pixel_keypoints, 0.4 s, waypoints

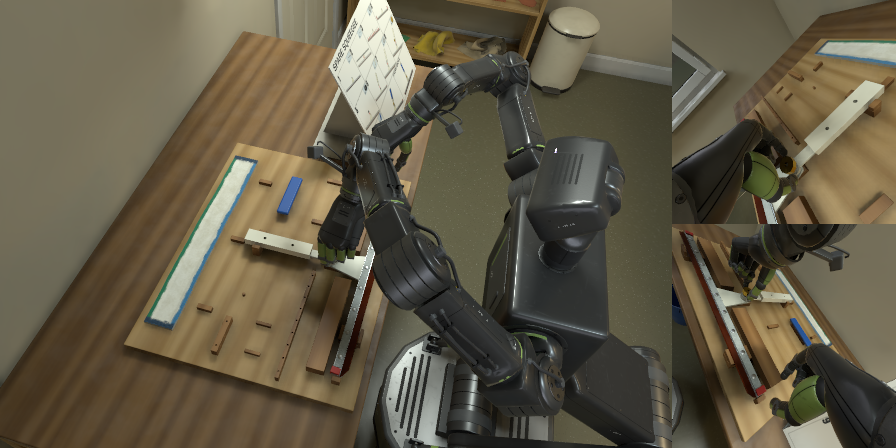R 115 -123 1184, -3 61 79, -95 22 -21, 18, tips 15 24 124, 16 70 125, 6 43 74, -10 40 66, -21 39 60. L -7 58 1066, -3 60 80, 44 -70 55, 18, tips 15 -24 124, 15 -70 126, 6 -43 74, -10 -41 66, -21 -39 59. Base. Camera 945, 4 -61 -79

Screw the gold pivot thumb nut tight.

R556356500557414499543419501t500500500i500500500m500499500r500500499l500500499 L497487500499533498492550502t500495500i500506500m500500500r500500500l500500500 B500500500
